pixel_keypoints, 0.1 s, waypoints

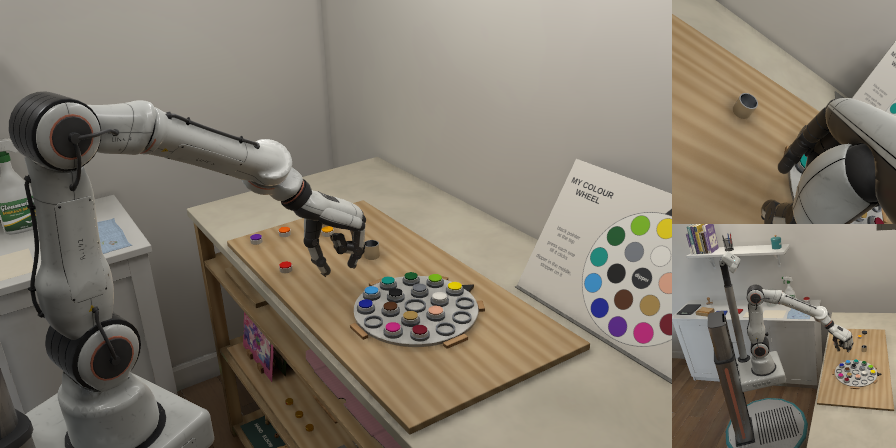R 6 84 1484, 9 89 44, 92 -24 30, 21, tips 21 36 176, 22 97 178, 9 61 99, -14 57 88, -31 57 80. Base. Camera 805, -7 -90 -44

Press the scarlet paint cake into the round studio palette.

R467470532462549529482540534t500500500i500499500m500500505r500501504l500500503 B500500500
